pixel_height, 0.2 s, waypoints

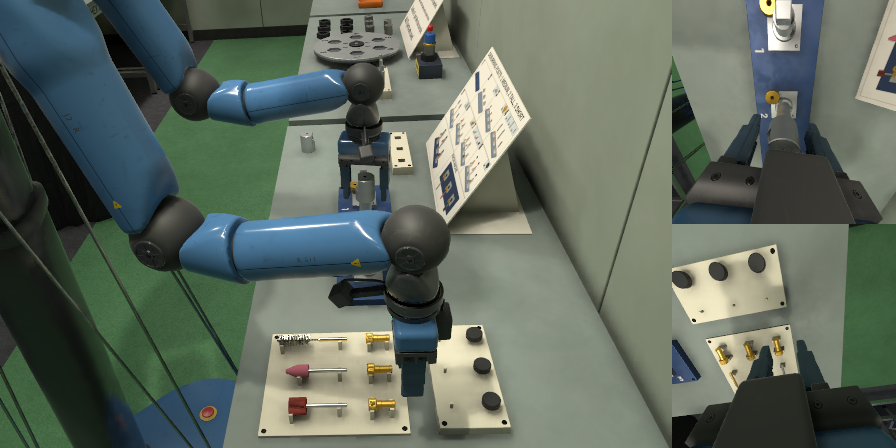R 69 590 491, 0 100 0, -1 0 -100, 36. L 29 586 949, 0 100 0, 98 0 -19, 64. Base. Camera 707, -3 57 82, 100 5 0

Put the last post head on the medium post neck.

R409373118500501500500 L364177127 B500500500
